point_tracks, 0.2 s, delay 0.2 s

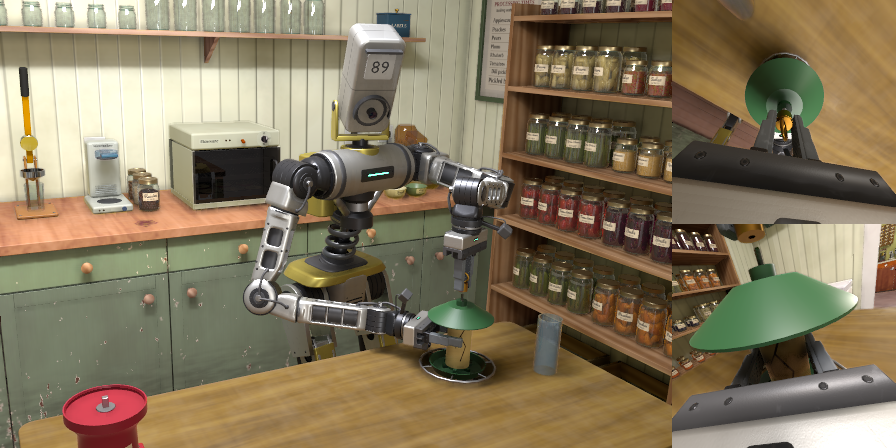R 284 256 1540, 87 12 -47, -49 21 -85, 53. L 282 132 1511, -2 97 25, -65 18 -74, 22. Base. Camera 717, 2 -97 -26
0: (411.5, 325.9, 1.597)
1: (465.8, 330.5, 1.571)
2: (455.1, 342.0, 1.509)
10: (465.4, 230.3, 1.481)
11: (457.0, 284.8, 1.496)
12: (466.5, 280.1, 1.527)
base: (0.000, 0.000, 0.000)

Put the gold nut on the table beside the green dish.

0: (410.6, 329.4, 1.600)
1: (464.2, 335.6, 1.572)
2: (454.7, 346.0, 1.517)
10: (471.4, 203.7, 1.517)
11: (462.9, 256.5, 1.536)
12: (471.8, 253.6, 1.559)
